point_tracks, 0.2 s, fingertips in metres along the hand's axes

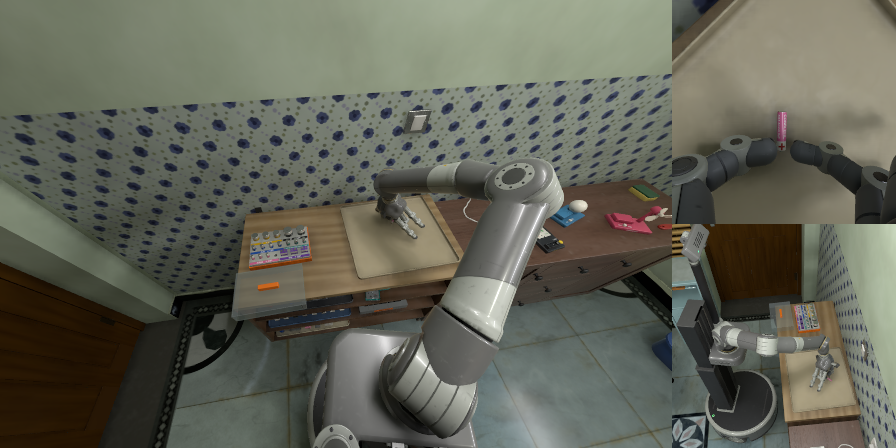R 256 -19 1009, 28 45 85, 77 43 -48, 12, tips 0 -19 158, 30 121 160, 0 16 160, -30 121 161. Base. Camera 1651, 0 -62 -78
0: (390.1, 204.9, 0.907)
1: (388.8, 217.4, 1.016)
2: (395.1, 220.4, 1.001)
3 thumb: (0.000, -0.019, 0.158)
4 index: (0.030, 0.121, 0.160)
5 middle: (0.000, 0.016, 0.160)
6 ring: (-0.030, 0.121, 0.161)
base: (0.000, 0.000, 0.000)

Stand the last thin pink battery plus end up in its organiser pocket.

0: (393.0, 204.9, 0.887)
1: (389.9, 215.8, 1.000)
2: (396.4, 218.8, 0.987)
4 index: (0.030, 0.124, 0.157)
6 ring: (-0.030, 0.125, 0.156)
